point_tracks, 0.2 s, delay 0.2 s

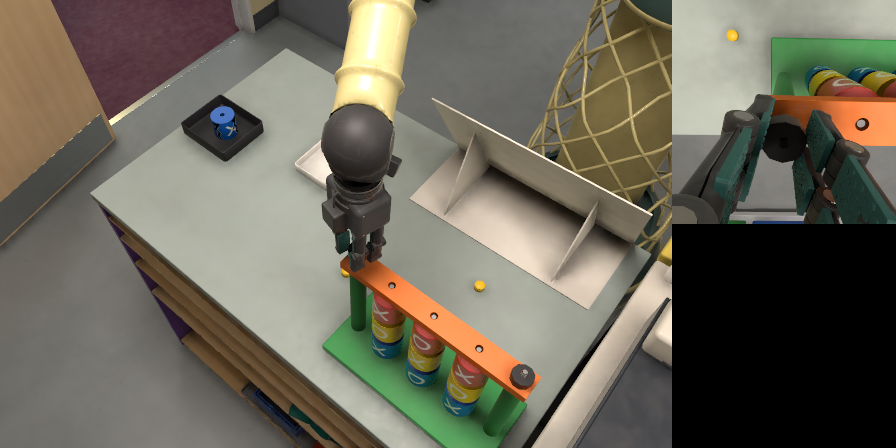R 34 35 901, 3 57 82, 54 68 -50, 27. Camera 1045, -3 -57 -82
0: (357.3, 197.4, 0.802)
1: (348.7, 235.4, 0.912)
2: (366.3, 257.1, 0.889)

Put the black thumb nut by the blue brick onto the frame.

0: (357.3, 203.1, 0.812)
1: (353.8, 246.2, 0.915)
2: (361.2, 255.5, 0.905)
